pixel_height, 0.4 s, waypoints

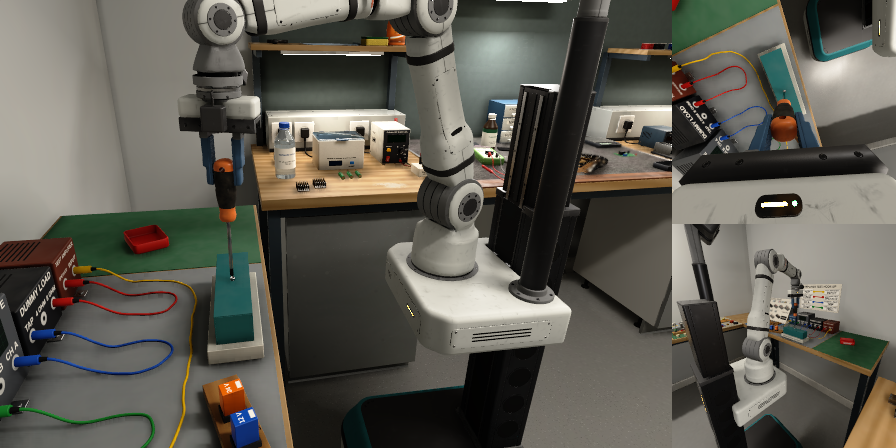R -169 213 680, -1 100 0, 100 1 -5, 31. Base. Camera 481, 1 39 92, 100 -2 0

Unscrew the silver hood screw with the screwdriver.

R225179261500574500490 B500500500
